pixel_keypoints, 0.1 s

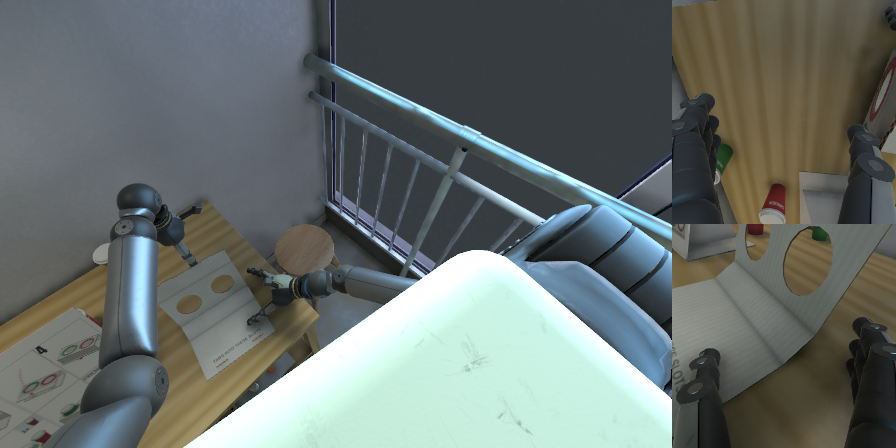R -252 220 841, -90 23 37, -5 -89 45, 126, tips 0 -76 145, 23 74 147, 0 74 147, -23 74 147. L -434 59 779, -10 46 88, 60 74 -31, 126, tips 0 75 145, 23 -74 147, 0 -73 146, -23 -75 147. Base. Camera 841, 0 -57 -82

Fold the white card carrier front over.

R451601511419641525422574507t500508503i500500500m500500500r500500500 L331512454362571460339511461t500500500i500500500m500500500r500500500 B500500500
